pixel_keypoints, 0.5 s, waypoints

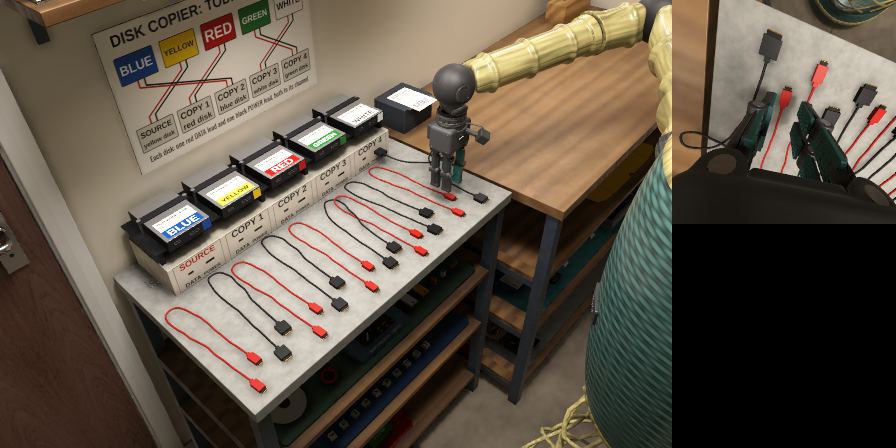R 253 -107 1328, 6 75 65, -67 52 -53, 30. Camera 861, -7 -75 -65

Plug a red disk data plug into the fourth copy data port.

R612365502615424502602440502
